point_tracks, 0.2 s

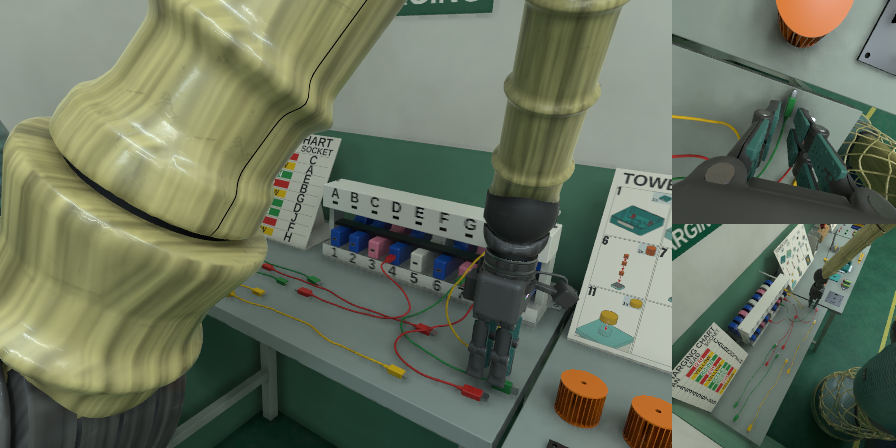R 216 196 644, -4 93 35, -57 27 -78, 21. Base. Camera 435, 2 -94 -34
0: (503.9, 286.7, 0.601)
1: (493.7, 355.3, 0.660)
2: (484.7, 370.0, 0.628)
base: (0.000, 0.000, 0.000)

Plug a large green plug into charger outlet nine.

0: (503.2, 293.0, 0.602)
1: (491.9, 360.7, 0.661)
2: (483.7, 376.0, 0.628)
